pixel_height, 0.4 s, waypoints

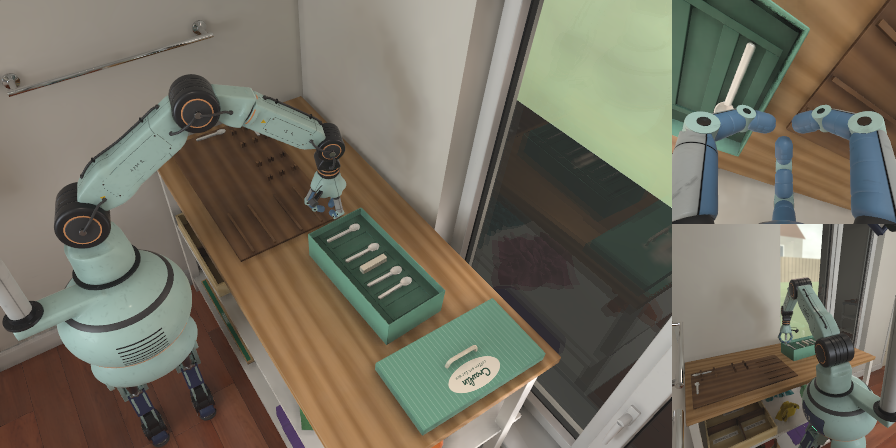R -27 1153 1118, -2 100 2, -56 -3 83, 19, tips 0 -18 133, 15 9 133, -15 8 133. Base. Camera 1274, 0 73 68, 100 0 0

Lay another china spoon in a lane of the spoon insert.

R295187106507502505499t500501500i500500500m500500500 B500500500
